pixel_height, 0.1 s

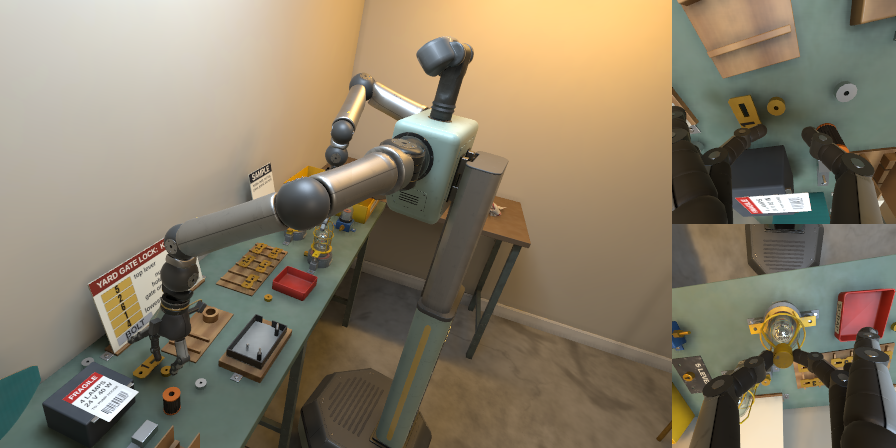R 70 630 1264, 1 100 0, -37 0 -93, 18, tips 0 -19 144, 23 87 141, 0 16 146, -23 79 145. L -275 765 665, -10 98 -15, 83 0 -56, 40, tips 0 30 145, 23 -102 129, 0 -28 147, -23 -101 131. Base. Camera 824, 8 46 89, 99 -16 0

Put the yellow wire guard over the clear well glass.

R325217190500500500486t500515494i500503498m500479491r500501500 L165360059500500500501t500500500i500500500m500500500r500498498 B500500500
